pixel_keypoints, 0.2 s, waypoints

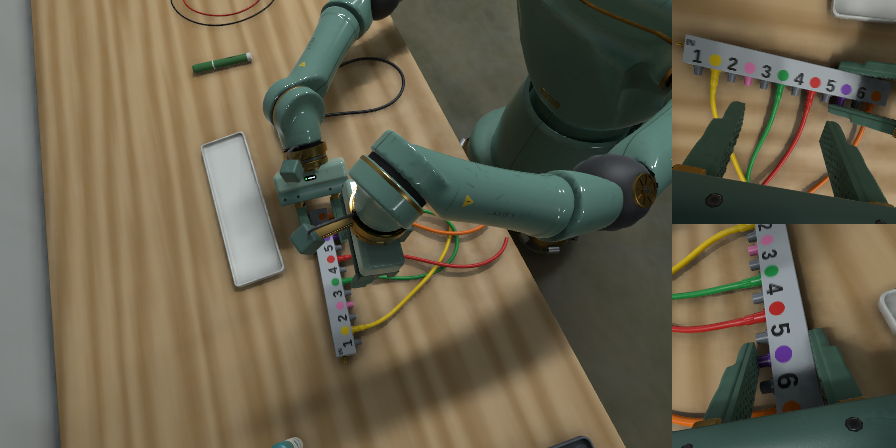R -15 23 708, 23 93 29, -97 23 3, 40. L 25 45 590, -15 41 90, -19 -90 38, 60. Camera 676, -11 -37 -92

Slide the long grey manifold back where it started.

R471418499495522500483525498 L537495493509511494522593493
